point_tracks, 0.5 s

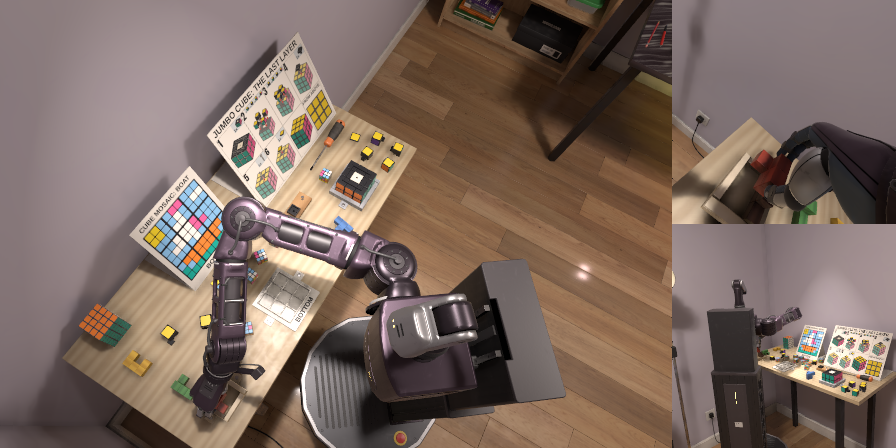R -274 402 1058, -9 40 91, -50 77 -39, 34, tips 12 17 104, 20 63 105, 5 63 105, -9 36 47, -18 35 43. Base. Camera 1239, 8 -40 -91
0: (207.2, 394.6, 0.948)
1: (222.8, 387.2, 1.068)
2: (208.7, 408.7, 1.047)
3: (0.012, 0.017, 0.104)
4: (0.020, 0.063, 0.105)
5: (0.005, 0.063, 0.105)
6: (-0.009, 0.036, 0.047)
7: (-0.018, 0.035, 0.043)
base: (0.000, 0.000, 0.000)

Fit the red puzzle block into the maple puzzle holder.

0: (207.5, 395.0, 0.959)
1: (221.0, 390.5, 1.076)
2: (211.2, 406.3, 1.060)
3: (0.014, 0.035, 0.100)
4: (0.019, 0.054, 0.103)
5: (0.005, 0.054, 0.102)
